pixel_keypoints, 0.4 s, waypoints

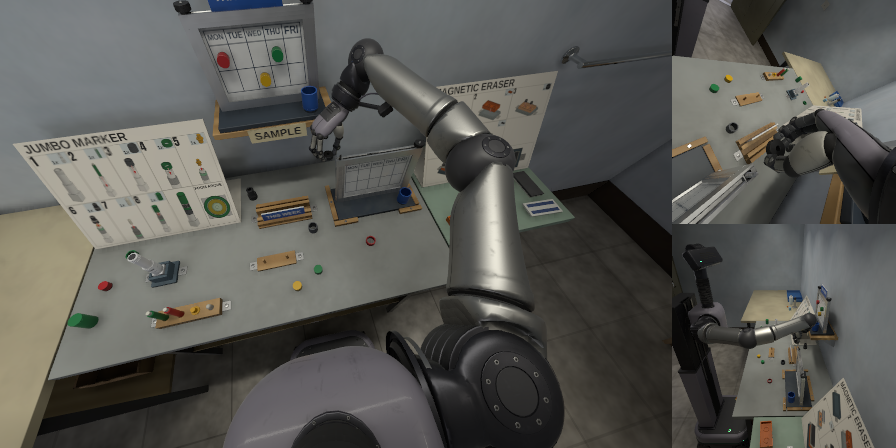R -19 -175 556, -1 52 85, -85 44 -28, 20, tips 13 23 105, 20 55 105, 5 55 105, -8 35 49. Base. Head -12 59. Camera 1412, 0 -52 -86

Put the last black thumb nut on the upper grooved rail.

R506313507508382503500387509t500508498i499497499m500497499r500500501 B500500500
